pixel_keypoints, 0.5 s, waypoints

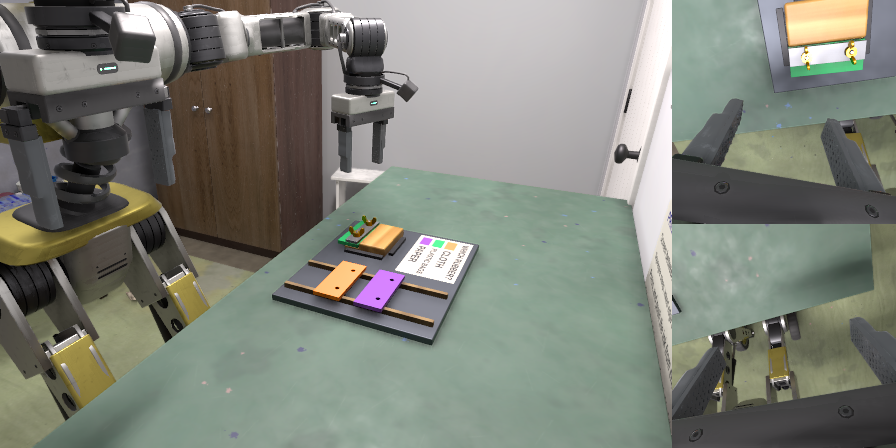R -201 -30 439, 0 91 41, -49 36 -80, 110. L 47 -115 886, 0 91 41, -74 27 -62, 70. Base. Camera 397, 0 -91 -41

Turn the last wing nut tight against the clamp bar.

done
